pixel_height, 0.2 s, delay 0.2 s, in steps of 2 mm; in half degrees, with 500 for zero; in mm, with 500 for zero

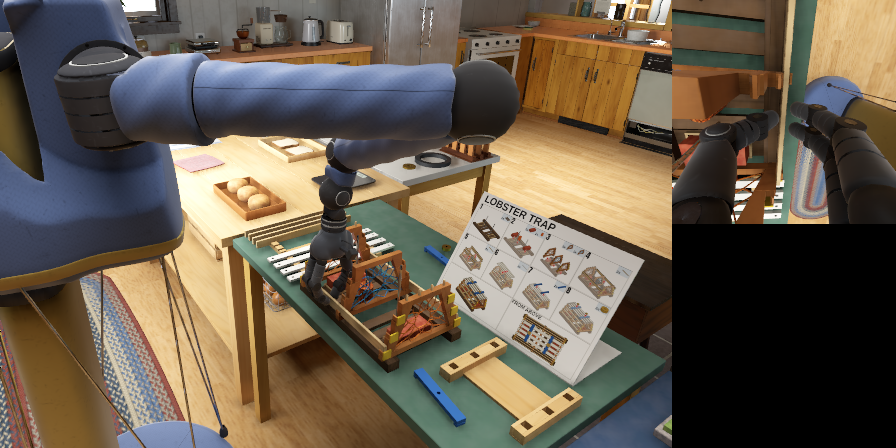R -8 727 1057, -5 100 -6, -83 -8 -56, 13, tips 0 -18 177, 15 17 178, -15 17 178. Camera 1575, 1 45 89, 100 -1 0

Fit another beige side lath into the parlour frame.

R327259461500509501491t500504500i500496499m500496499
